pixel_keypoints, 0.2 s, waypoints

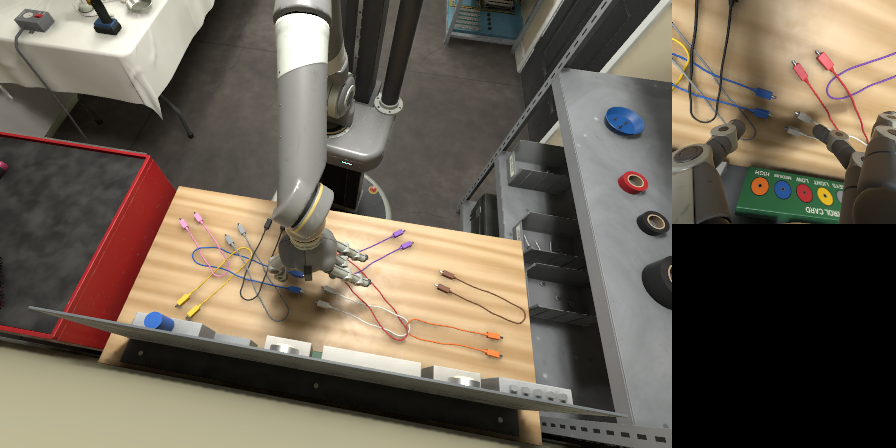R -57 113 758, -1 52 86, 100 -4 4, 92, tips 0 -65 176, 30 121 160, 0 50 178, -30 121 160. Base. Camera 1666, 3 -46 -89

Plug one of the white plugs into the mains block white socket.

R486547504469590497508574508t500510499i500504496m500487487r500504496 B500500500
